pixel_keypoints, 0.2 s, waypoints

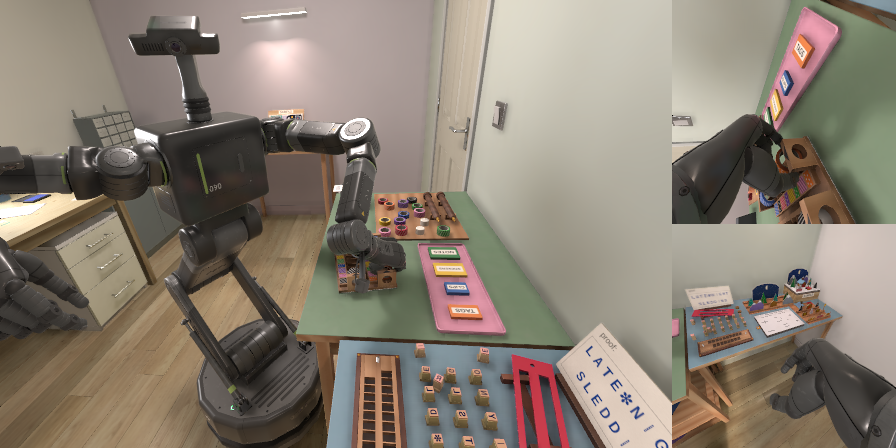R -341 114 398, 44 63 64, 57 35 -74, 21, tips 15 21 125, 15 71 125, 6 43 75, -10 40 66, -21 39 60. L 135 125 815, 2 47 88, -100 9 -2, 24, tips 15 -19 124, 15 -72 125, 7 -45 62, -10 -43 56, -22 -42 51. Base. Camera 547, -6 -88 -46

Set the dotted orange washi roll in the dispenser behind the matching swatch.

R137552500243616496241641504t500500500i500500500m500500500r500500500l500500500 L555544501544568504554566503t501482497i502517496m500500500r500500500l501501500 B500500500
